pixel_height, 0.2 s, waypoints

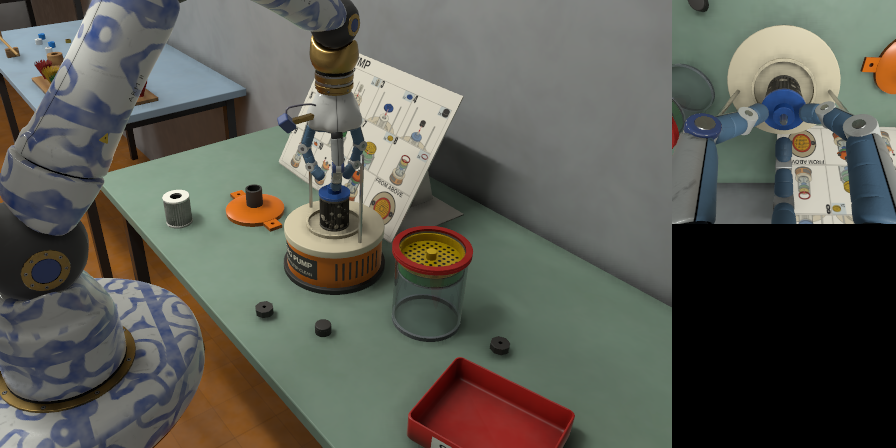R -2 483 924, 0 100 0, -11 0 99, 35, tips 0 -26 147, 22 13 146, -22 13 146. Base. Camera 665, 0 53 85, 100 0 0

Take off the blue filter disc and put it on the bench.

R333182166500500500491t500504500i497498500m503499500 B500500500
